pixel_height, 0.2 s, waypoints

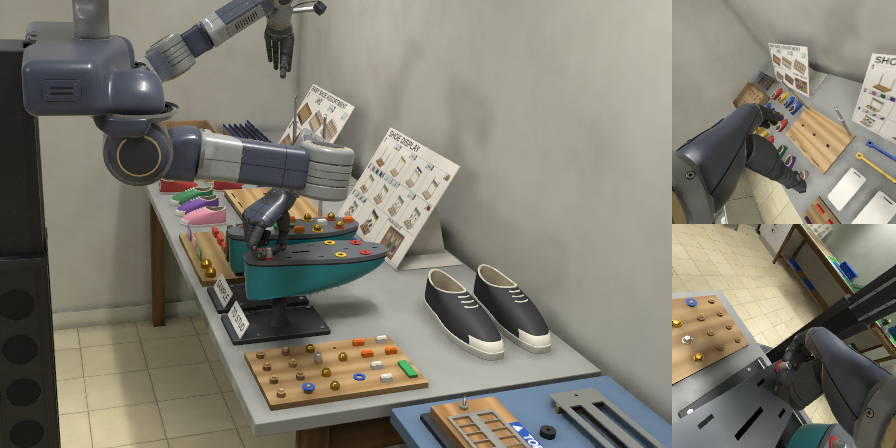R -104 600 1472, -3 100 -4, -69 -5 -72, 5, tips 18 32 106, 19 60 108, 7 43 71, -10 40 63, -21 39 56. L -115 325 2090, 0 100 -1, -1 -1 -100, 96, tips 15 12 123, 21 -106 124, 4 -106 125, -13 -107 122, -28 -104 102. Base. Camera 753, 2 33 94, 100 -6 0

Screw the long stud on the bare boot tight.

R266257153501552501495t501509497i501490496m500500497r500500499l500500498 L284069429500500500500 B500500500
